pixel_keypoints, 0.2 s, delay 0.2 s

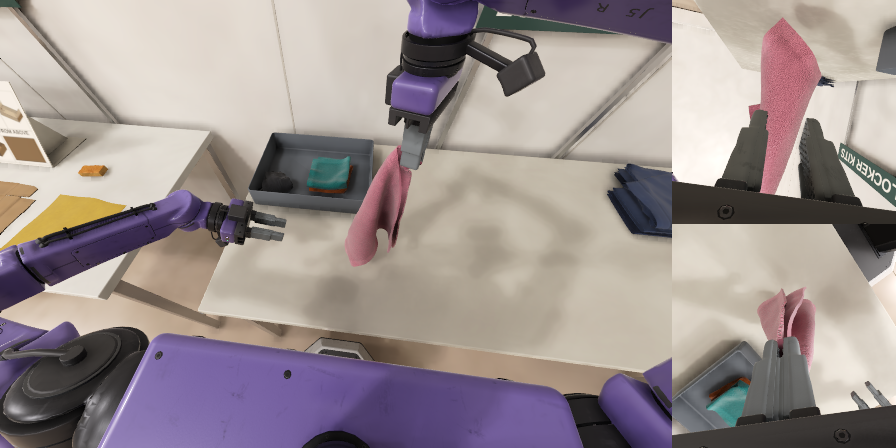R 117 -102 348, 10 59 80, -57 70 -44, 3. L -138 14 558, 94 20 26, 3 -84 54, 28. Base. Head 7 57. Camera 1485, 0 -54 -84

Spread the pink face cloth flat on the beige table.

R595268505578396498571405508 L392502495446501499443527499 B500500500 E500500
